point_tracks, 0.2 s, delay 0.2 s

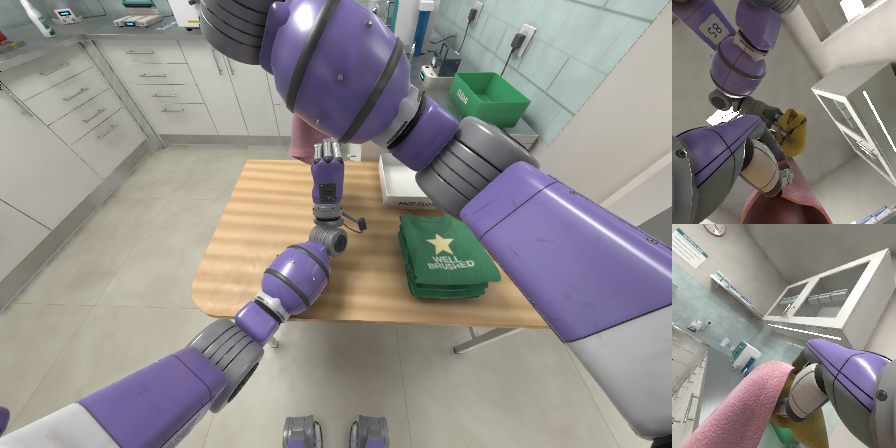R -2 -319 380, 34 -6 94, 32 -93 -18, 6, tips 16 32 123, 16 61 124, 6 46 63, -10 43 56. L -7 -182 486, -3 -94 35, -1 35 94, 0, tips 16 -38 122, 17 -55 123, 7 -44 64, -10 -42 57. Base. Head 0 52. Camera 1309, 0 -62 -78
0: (298.7, -38.6, 0.267)
1: (331.1, 42.8, 0.382)
2: (336.1, 26.1, 0.377)
3: (0.016, 0.032, 0.123)
4: (0.016, 0.061, 0.124)
5: (0.006, 0.046, 0.063)
6: (-0.010, 0.043, 0.056)
10: (333.2, 187.9, 0.443)
11: (331.7, 142.3, 0.495)
12: (331.6, 135.8, 0.476)
13: (0.016, -0.038, 0.122)
14: (0.017, -0.055, 0.123)
15: (0.007, -0.044, 0.064)
16: (-0.010, -0.042, 0.057)
base: (0.000, 0.000, 0.000)
head: (-0.002, 0.902)

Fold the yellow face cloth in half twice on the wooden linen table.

0: (298.6, -38.6, 0.267)
1: (331.7, 40.7, 0.381)
2: (335.5, 27.9, 0.378)
3: (0.016, 0.041, 0.121)
4: (0.017, 0.054, 0.122)
5: (0.006, 0.045, 0.062)
10: (333.1, 189.4, 0.448)
11: (331.7, 144.1, 0.499)
12: (331.6, 137.8, 0.481)
13: (0.016, -0.045, 0.121)
14: (0.018, -0.048, 0.121)
15: (0.007, -0.045, 0.063)
16: (-0.010, -0.043, 0.056)
